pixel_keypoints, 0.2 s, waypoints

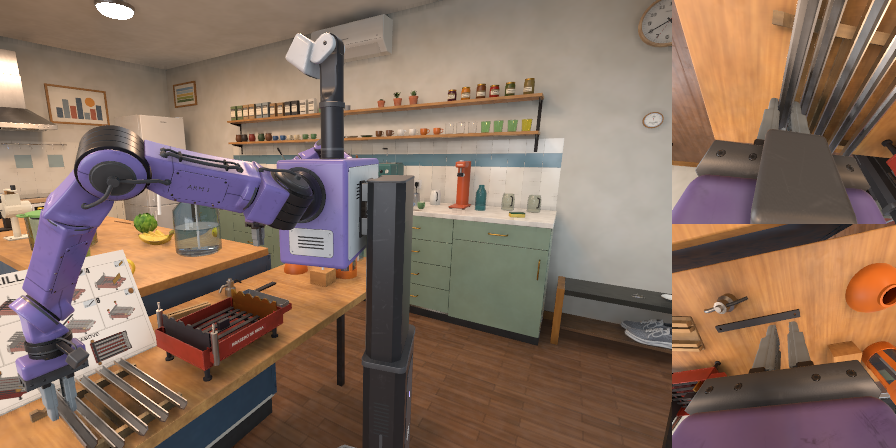R -321 77 1432, 1 98 20, 54 -17 82, 16. L -535 358 672, 1 98 20, 58 -16 80, 17. Base. Camera 540, -1 -98 -20

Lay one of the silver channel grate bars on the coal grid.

R421484501419528501425525501 L243636556256715540245720565 B500500500
